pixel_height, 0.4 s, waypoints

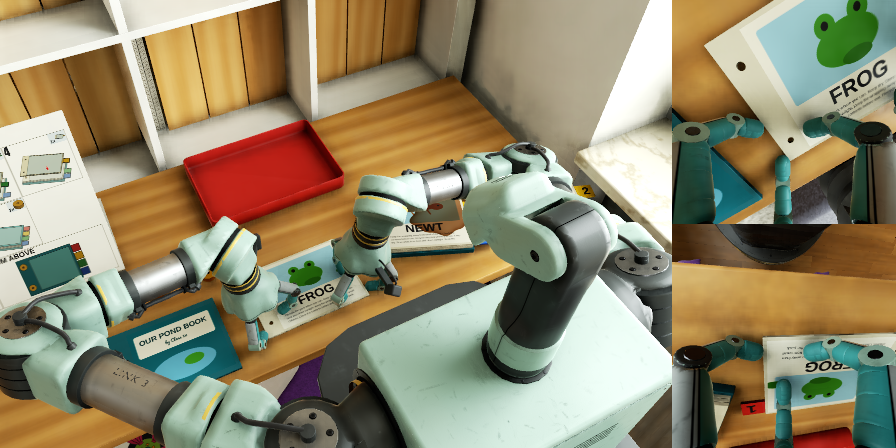R 28 972 647, -18 98 0, -98 -18 0, 48, tips 0 -33 133, 27 16 132, -27 15 133. L -117 974 578, 17 98 9, 87 -19 45, 47, tips 0 31 133, 27 -17 133, -26 -17 132. Base. Camera 977, 0 78 63, 100 0 0

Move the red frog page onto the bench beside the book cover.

R351301005500504501498t500503500i500500500m500501500 L267333003500505500499t500500500i500503500m499503500 B501499501
